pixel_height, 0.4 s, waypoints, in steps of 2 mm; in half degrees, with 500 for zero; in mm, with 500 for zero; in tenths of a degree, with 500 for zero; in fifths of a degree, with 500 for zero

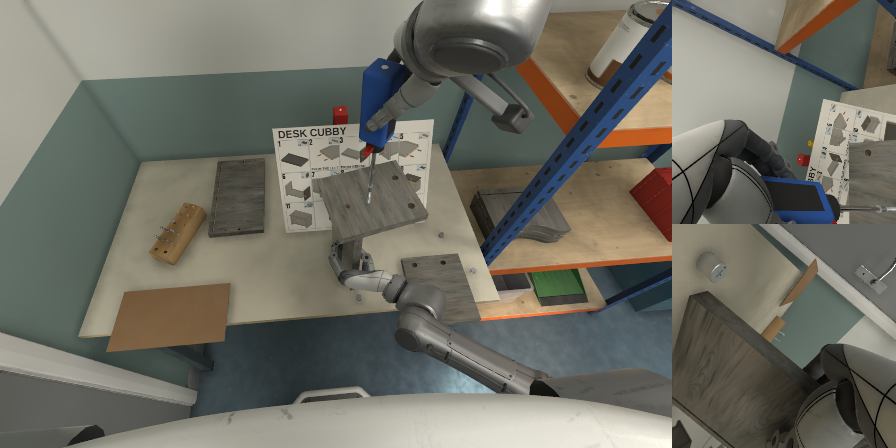R 20 658 380, -31 -1 95, -95 8 -31, 11, tips 16 33 134, 25 61 135, 5 60 135, -11 59 131. L 65 271 371, -44 87 22, -42 1 -91, 35, tips 14 -22 134, 27 -71 135, 8 -74 135, -11 -73 131. Base. Head -5 56. Camera 1586, 0 83 56, 100 0 0

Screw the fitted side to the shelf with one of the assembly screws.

R344245464500500499489t504556465i493464478m501486493r500492496 L382118651500500499485t508440467i494532486m498522490r500510497 B500500500
